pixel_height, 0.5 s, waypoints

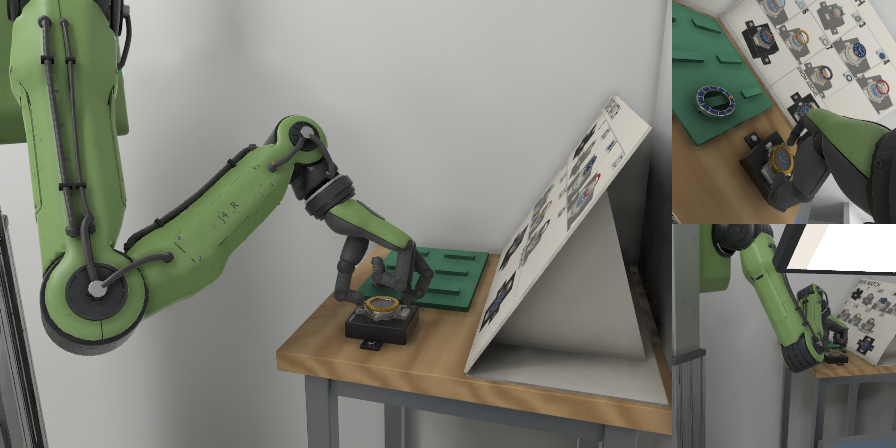R 49 300 684, -1 97 -23, 100 -1 -6, 28, tips 17 17 107, 17 76 107, 6 43 67, -11 42 59. Base. Camera 331, -1 27 96, 100 3 0

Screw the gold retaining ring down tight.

R385306032457413486499t499500500i499501500m500500507r500499506
